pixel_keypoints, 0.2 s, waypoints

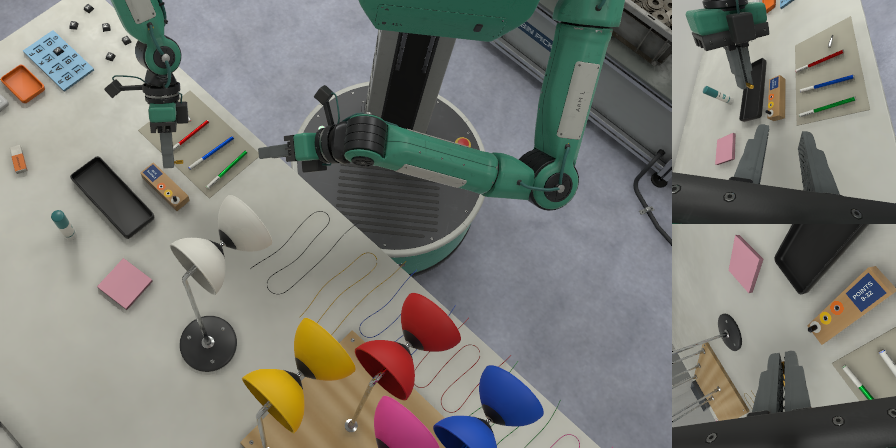R -327 -123 1464, 0 91 41, -16 -40 90, 3. L -123 -136 1424, -84 5 55, 54 -10 84, 30. Camera 1437, 6 -40 -91

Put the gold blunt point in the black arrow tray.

R315324499313414501311410497 L489382498445392499429393499
